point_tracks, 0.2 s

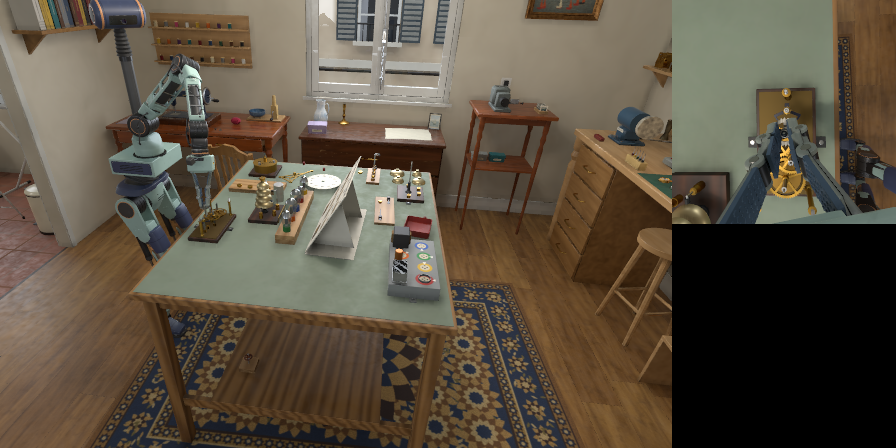R -529 -91 1628, 1 97 23, -99 3 -10, 11. Base. Camera 890, 2 -87 -50
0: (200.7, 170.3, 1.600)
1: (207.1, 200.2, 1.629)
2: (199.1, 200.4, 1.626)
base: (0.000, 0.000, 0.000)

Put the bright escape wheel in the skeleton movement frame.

0: (200.9, 171.4, 1.604)
1: (206.0, 201.3, 1.632)
2: (200.9, 201.4, 1.630)
